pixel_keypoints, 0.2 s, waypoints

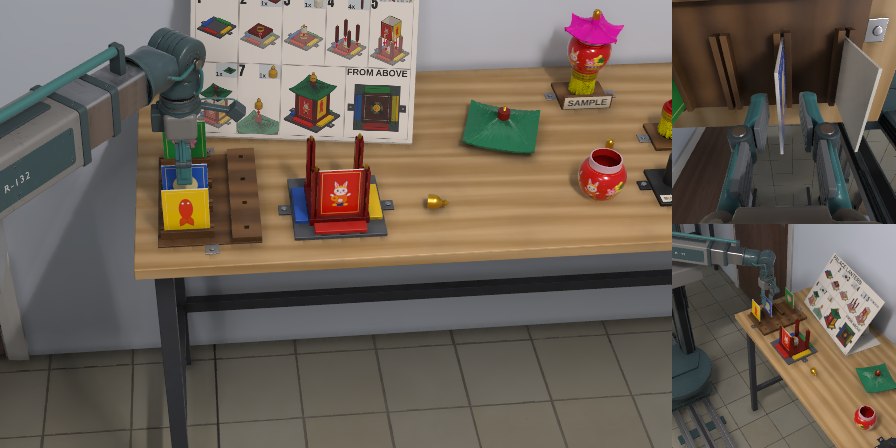R -256 -92 1890, -3 75 66, 11 66 -74, 26. Base. Camera 1284, 3 -75 -66

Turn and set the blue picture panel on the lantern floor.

R344331499348412495349423505 B500500500
